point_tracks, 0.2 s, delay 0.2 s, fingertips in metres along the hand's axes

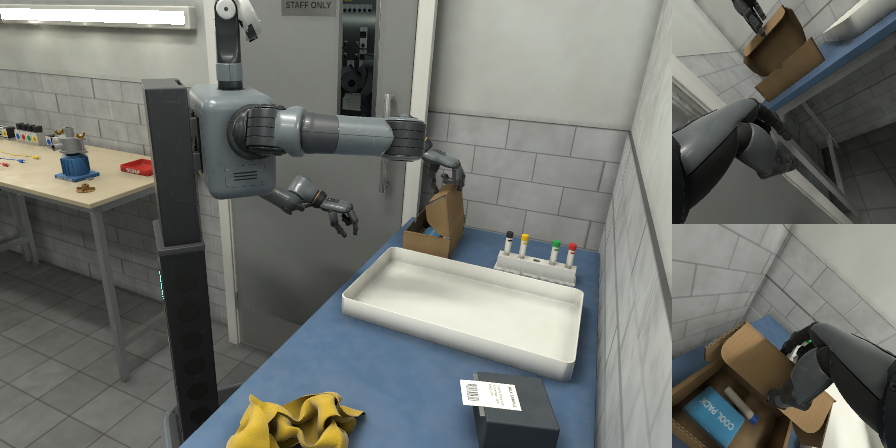R 332 -105 1458, 16 92 37, 96 -5 -29, 34, tips 17 12 123, 27 80 125, 6 44 75, -13 40 67. L 46 26 1679, 38 88 27, -90 29 32, 13, tips 17 -26 124, 25 -67 125, 6 -44 75, -13 -40 66. Base. Camera 639, 2 -92 -38
0: (443.8, 148.1, 1.414)
1: (437.9, 188.1, 1.466)
2: (456.4, 186.8, 1.450)
3 thumb: (0.017, 0.012, 0.123)
4 index: (0.027, 0.080, 0.125)
5 middle: (0.006, 0.044, 0.075)
6 ring: (-0.013, 0.040, 0.067)
10: (335.2, 199.0, 1.646)
11: (344.2, 231.9, 1.684)
12: (352.9, 229.2, 1.673)
13 thumb: (0.017, -0.026, 0.124)
14 index: (0.025, -0.067, 0.125)
15 middle: (0.006, -0.044, 0.075)
16 ring: (-0.013, -0.040, 0.066)
base: (0.000, 0.000, 0.000)

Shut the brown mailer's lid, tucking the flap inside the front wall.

0: (445.6, 151.2, 1.415)
1: (439.0, 190.9, 1.465)
2: (454.5, 190.6, 1.453)
3 thumb: (0.017, 0.018, 0.123)
4 index: (0.026, 0.075, 0.125)
10: (335.4, 199.1, 1.645)
11: (344.4, 232.0, 1.683)
12: (353.1, 229.3, 1.673)
16 ring: (-0.013, -0.040, 0.067)
